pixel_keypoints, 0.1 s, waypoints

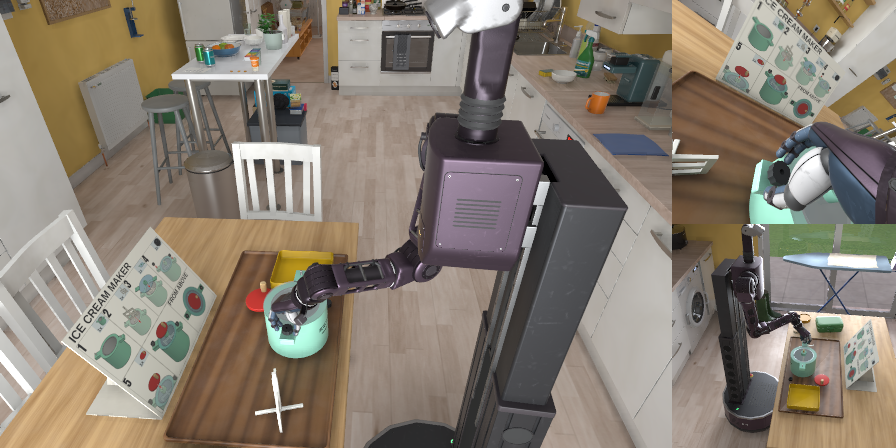R -120 254 1056, 2 83 55, -88 -24 40, 36, tips 12 15 104, 20 63 105, 5 64 106, -8 34 55, -18 33 50. Base. Camera 956, -2 -83 -56

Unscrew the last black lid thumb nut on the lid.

R446599501461662498441645505i500500501m500500500r500500500l500500499 B500501500
